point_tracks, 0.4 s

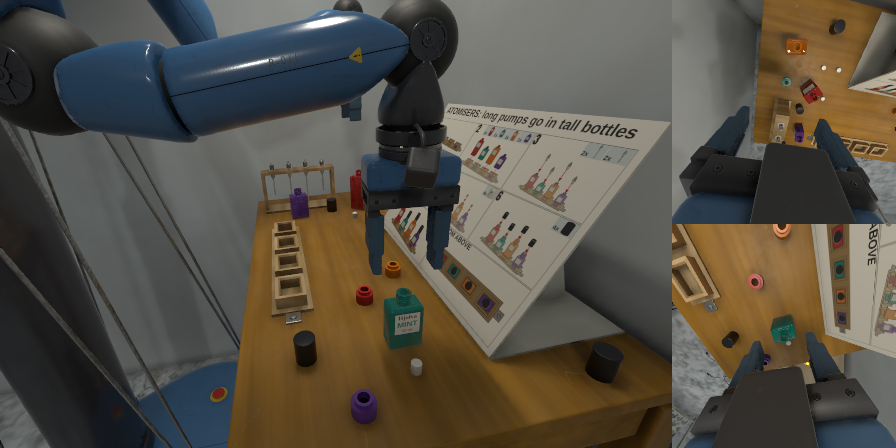R 82 40 382, 5 91 41, 99 -8 6, 61. L 39 -291 851, 5 92 40, 18 38 -91, 94. Base. Camera 315, -5 -92 -40
0: (408.3, 156.7, 0.334)
1: (370.6, 259.8, 0.380)
2: (437.2, 253.9, 0.385)
10: (348.1, 63.2, 0.804)
11: (354.9, 115.2, 0.800)
12: (345.3, 112.0, 0.903)
base: (0.000, 0.000, 0.000)

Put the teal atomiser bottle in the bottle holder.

0: (406.6, 176.5, 0.336)
1: (370.0, 278.6, 0.378)
2: (434.6, 269.4, 0.389)
10: (348.1, 63.3, 0.804)
11: (354.9, 115.3, 0.800)
12: (345.4, 112.1, 0.903)
